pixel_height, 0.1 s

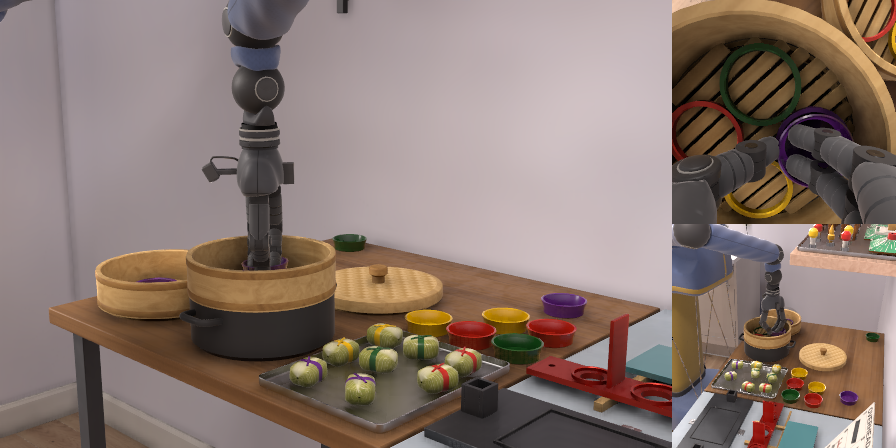R -112 361 1340, 0 100 1, 0 -1 100, 5, tips 0 -15 177, 15 13 177, -15 13 177. Base. Camera 471, 0 22 98, 100 1 0

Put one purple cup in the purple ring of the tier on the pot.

R262263108499500500501t500500499i500502500m500502500 B500500500
